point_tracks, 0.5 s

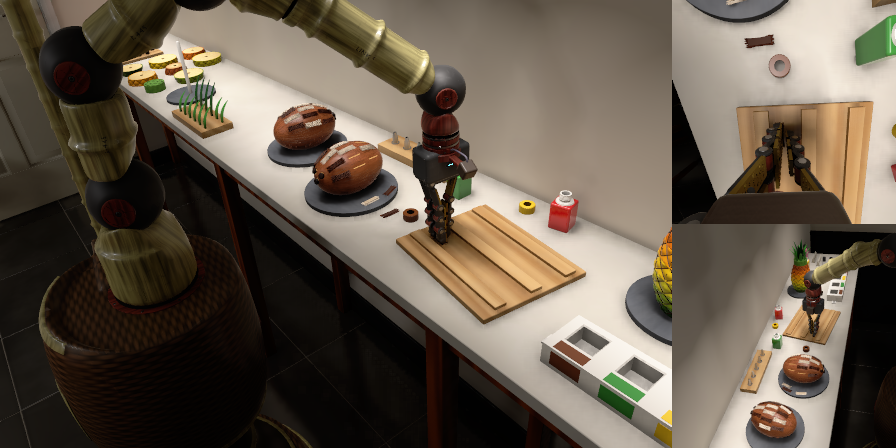R 203 8 1076, 11 82 56, 89 -33 31, 6. Base. Camera 1510, -11 -83 -55
0: (440.0, 172.9, 1.009)
1: (434.9, 229.6, 1.072)
2: (446.0, 225.1, 1.080)
base: (0.000, 0.000, 0.000)

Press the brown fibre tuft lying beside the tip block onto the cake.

0: (443.0, 172.1, 1.011)
1: (437.4, 228.9, 1.074)
2: (449.3, 224.1, 1.083)
